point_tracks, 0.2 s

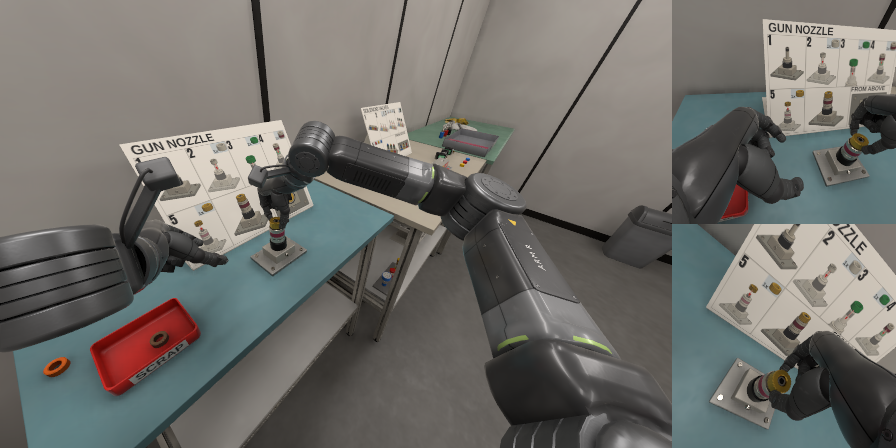R -143 -8 537, -7 80 59, -77 -42 48, 14, tips 15 26 124, 15 67 125, 7 43 65, -9 40 58, -21 40 52. L -222 45 385, 31 29 91, 83 38 -41, 35, tips 15 -12 124, 15 -81 126, 7 -43 74, -10 -40 66, -22 -40 59. Base. Camera 438, 8 -80 -59
0: (270.4, 172.8, 0.466)
1: (279.9, 222.6, 0.529)
2: (270.8, 216.8, 0.545)
3: (0.015, 0.026, 0.124)
4: (0.015, 0.067, 0.125)
5: (0.007, 0.043, 0.065)
6: (-0.009, 0.040, 0.058)
7: (-0.021, 0.040, 0.052)
10: (125.1, 231.5, 0.277)
11: (215.9, 256.4, 0.374)
12: (196.6, 242.6, 0.396)
13: (0.015, -0.012, 0.124)
14: (0.015, -0.081, 0.126)
15: (0.007, -0.043, 0.074)
16: (-0.010, -0.040, 0.066)
17: (-0.022, -0.040, 0.059)
base: (0.000, 0.000, 0.000)

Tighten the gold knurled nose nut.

0: (270.5, 172.8, 0.467)
1: (276.0, 222.1, 0.530)
2: (274.6, 217.4, 0.545)
3: (0.017, 0.039, 0.121)
4: (0.017, 0.052, 0.121)
5: (0.007, 0.044, 0.063)
6: (-0.010, 0.041, 0.057)
7: (-0.021, 0.041, 0.051)
10: (125.0, 231.5, 0.276)
11: (216.0, 256.4, 0.374)
12: (196.6, 242.5, 0.396)
13: (0.015, -0.011, 0.124)
15: (0.007, -0.044, 0.074)
16: (-0.010, -0.040, 0.065)
